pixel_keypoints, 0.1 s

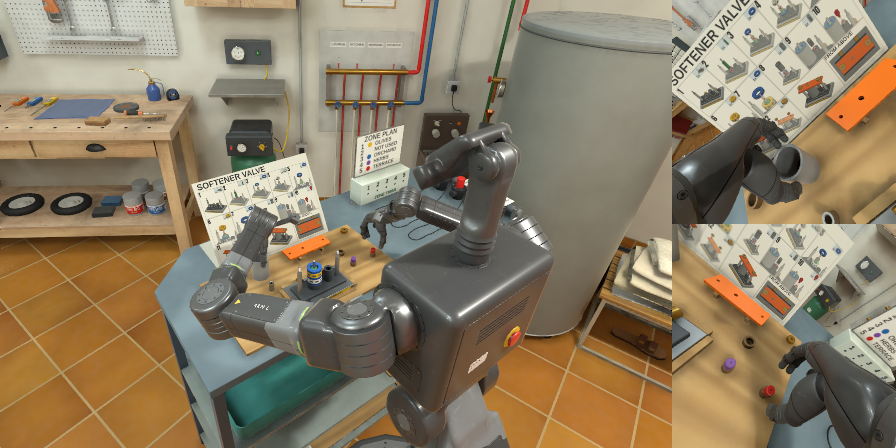R 125 53 1387, -3 82 57, -63 -46 62, 55, tips 15 11 125, 24 81 126, 7 82 126, -10 41 66, -22 39 59. L -237 100 1282, -4 83 56, 46 52 -73, 62, tips 15 -9 124, 24 -87 126, 6 -84 126, -10 -41 66, -21 -39 59. Base. Camera 908, 3 -82 -57

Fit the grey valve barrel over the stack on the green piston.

R539477500t500500500i500500500m500500500r500500500l501500499 L420502504427560506420540501t500497500i500503500m500505500r500500500l500500500 B500500500
